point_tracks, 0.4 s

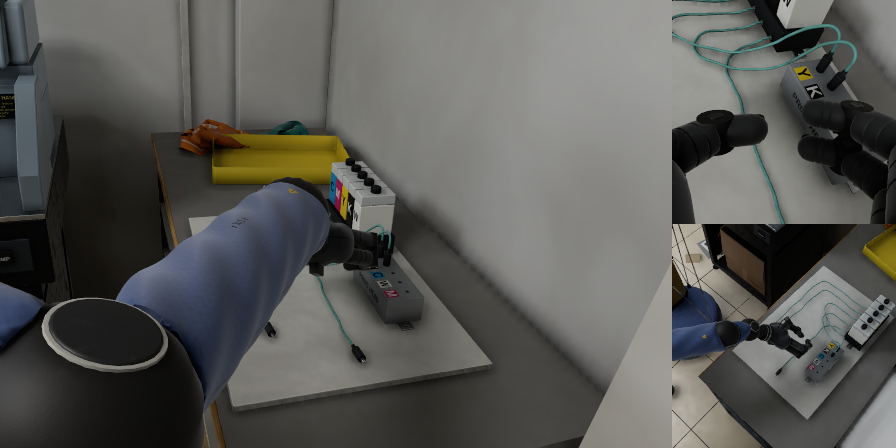R 3 58 1039, 23 22 95, 97 -7 -23, 24, tips 0 -24 158, 15 22 160, -15 22 160. Base. Camera 620, 7 -90 -44
0: (318.4, 243.4, 0.926)
1: (324.3, 257.2, 1.044)
2: (348.8, 255.9, 1.034)
3: (0.000, -0.024, 0.158)
4: (0.015, 0.022, 0.160)
5: (-0.015, 0.022, 0.160)
base: (0.000, 0.000, 0.000)

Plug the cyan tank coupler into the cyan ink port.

0: (293.5, 229.7, 0.905)
1: (292.9, 264.5, 1.011)
2: (318.5, 261.1, 1.008)
3: (0.000, -0.024, 0.159)
4: (0.015, 0.023, 0.160)
5: (-0.015, 0.023, 0.160)
